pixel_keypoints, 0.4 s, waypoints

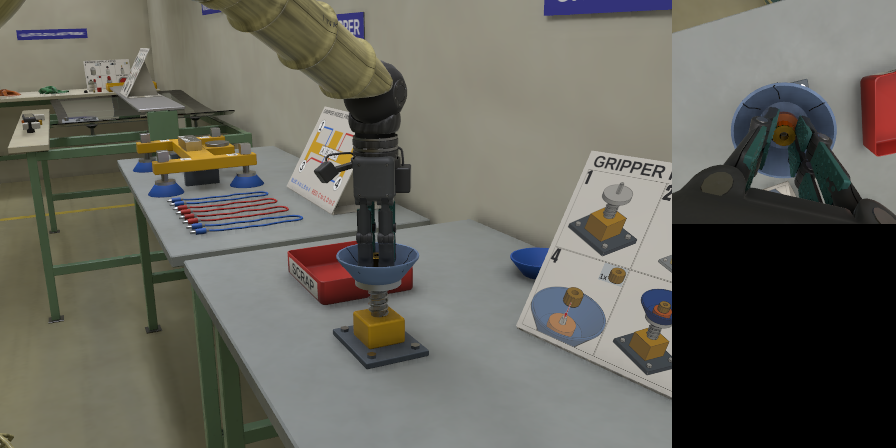R 60 43 1002, 3 96 28, 15 -28 95, 24. Camera 458, -3 -96 -27

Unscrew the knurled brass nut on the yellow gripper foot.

R539422500539546511540539488
